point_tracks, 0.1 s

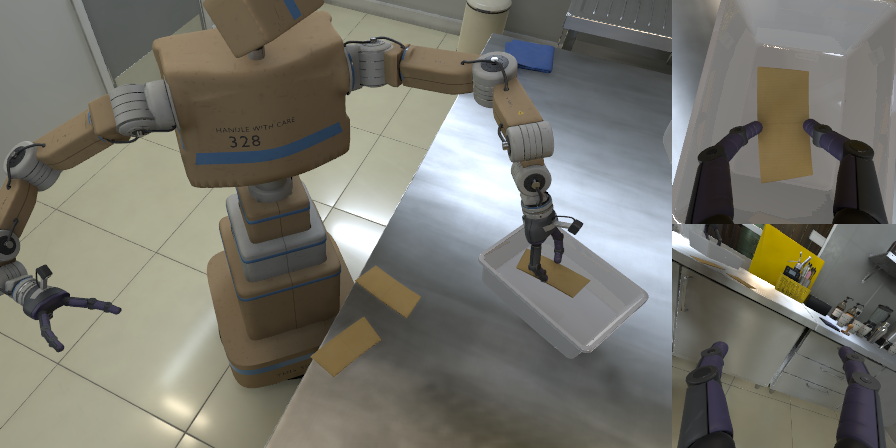R -516 213 1095, 88 41 -24, -40 35 -85, 126, tips 0 -74 146, 0 74 147. L 465 94 1148, 35 81 47, -66 57 -49, 47, tips 0 31 146, 0 -33 147. Camera 1809, 1 -65 -76
0: (43.2, 300.3, 1.124)
1: (112.9, 308.8, 1.157)
2: (56.6, 345.0, 1.033)
3: (0.000, -0.074, 0.146)
4: (0.000, 0.074, 0.147)
10: (539.6, 221.4, 1.091)
11: (541.8, 275.7, 1.132)
12: (556.1, 256.8, 1.164)
13: (0.000, 0.031, 0.146)
14: (0.000, -0.033, 0.147)

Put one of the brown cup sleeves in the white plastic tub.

0: (43.3, 300.3, 1.124)
1: (113.0, 308.9, 1.157)
2: (56.7, 345.0, 1.033)
10: (535.6, 232.6, 1.118)
11: (540.0, 283.2, 1.161)
12: (550.8, 268.8, 1.186)
13: (0.000, 0.014, 0.141)
14: (0.000, -0.008, 0.139)
